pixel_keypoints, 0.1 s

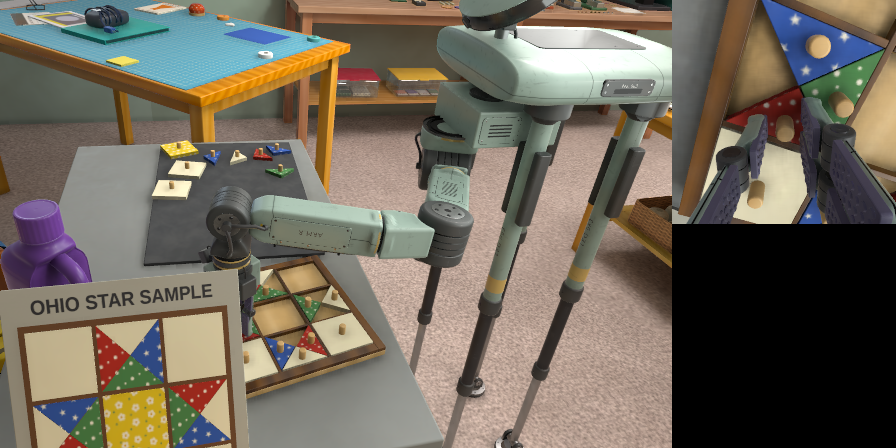R -187 190 992, -7 84 53, 69 -34 64, 24. Base. Camera 750, 7 -84 -53

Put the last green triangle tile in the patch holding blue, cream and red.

R395574499387660499407643499 B500500500
